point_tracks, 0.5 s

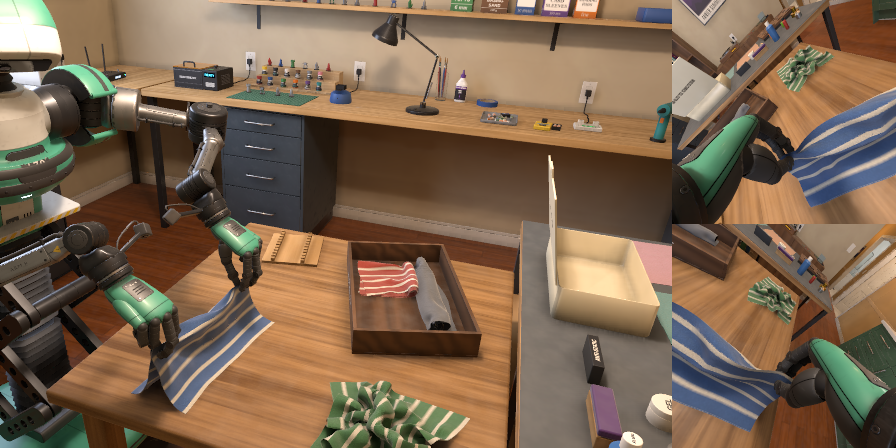R -299 211 886, 1 91 41, 91 16 -38, 0, tips 16 40 123, 24 54 125, 6 53 125, -10 43 56, -22 42 51. L -199 124 1088, 0 92 40, -91 -17 38, 0, tips 16 -40 123, 24 -55 125, 6 -54 125, -10 -42 56, -22 -42 51. Base. Camera 1425, 4 -91 -42
0: (149.6, 285.8, 0.838)
1: (155.6, 345.0, 0.890)
2: (164.8, 348.0, 0.882)
3: (0.016, 0.040, 0.123)
4: (0.024, 0.054, 0.125)
5: (0.006, 0.053, 0.125)
6: (-0.010, 0.043, 0.056)
7: (-0.022, 0.042, 0.051)
10: (235.9, 230.2, 1.040)
11: (236.1, 281.2, 1.092)
12: (244.1, 283.2, 1.085)
13: (0.016, -0.040, 0.123)
14: (0.024, -0.055, 0.125)
15: (0.006, -0.054, 0.125)
16: (-0.010, -0.042, 0.056)
17: (-0.022, -0.042, 0.051)
base: (0.000, 0.000, 0.000)

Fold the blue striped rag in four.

0: (146.2, 263.5, 0.825)
1: (154.3, 325.6, 0.876)
2: (163.3, 328.3, 0.868)
3: (0.016, 0.051, 0.119)
4: (0.022, 0.047, 0.122)
5: (0.006, 0.048, 0.122)
6: (-0.010, 0.044, 0.055)
7: (-0.021, 0.041, 0.052)
10: (237.4, 211.4, 1.026)
11: (239.1, 264.6, 1.076)
12: (247.0, 266.4, 1.068)
13: (0.016, -0.051, 0.119)
14: (0.022, -0.048, 0.123)
15: (0.006, -0.047, 0.122)
16: (-0.011, -0.042, 0.056)
